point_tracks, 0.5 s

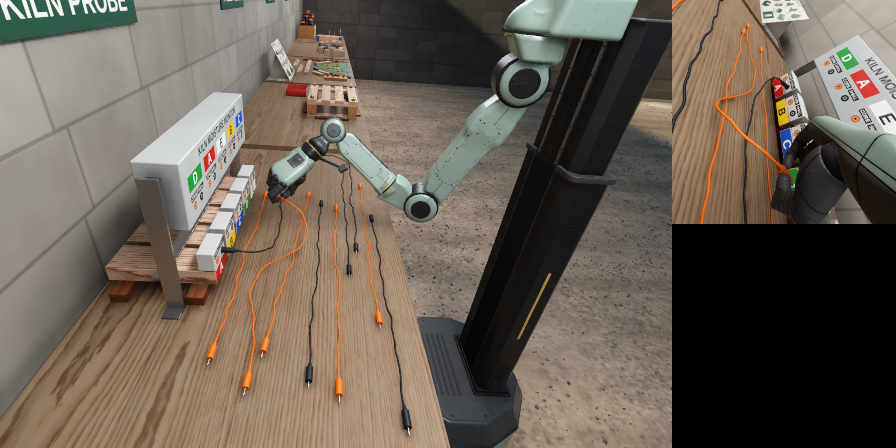R -175 -74 1110, -44 63 64, -62 30 -73, 1, tips 22 41 128, 25 69 131, 8 54 76, -13 52 67. Base. Camera 622, 6 -84 -53
0: (292.1, 170.0, 1.034)
1: (280.2, 197.7, 1.118)
2: (275.1, 199.4, 1.103)
3: (0.022, 0.041, 0.128)
4: (0.025, 0.069, 0.131)
5: (0.008, 0.054, 0.076)
6: (-0.013, 0.052, 0.067)
base: (0.000, 0.000, 0.000)

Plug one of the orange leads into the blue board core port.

0: (284.7, 173.6, 1.011)
1: (268.6, 205.0, 1.076)
2: (265.4, 207.2, 1.058)
3: (0.023, 0.052, 0.123)
4: (0.026, 0.059, 0.125)
5: (0.008, 0.053, 0.076)
